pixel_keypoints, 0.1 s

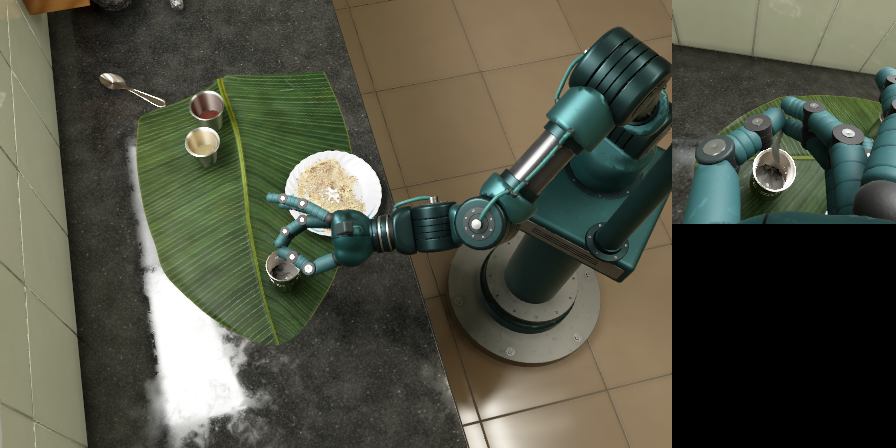R -81 37 1200, -97 13 19, -10 -98 17, 0, tips 0 -9 143, 35 77 146, 12 5 146, -12 5 146, -35 78 145. Camera 2195, 2 -43 -90

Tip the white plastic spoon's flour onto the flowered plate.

R519532509448549510448531510t500519490m500482491r500483491
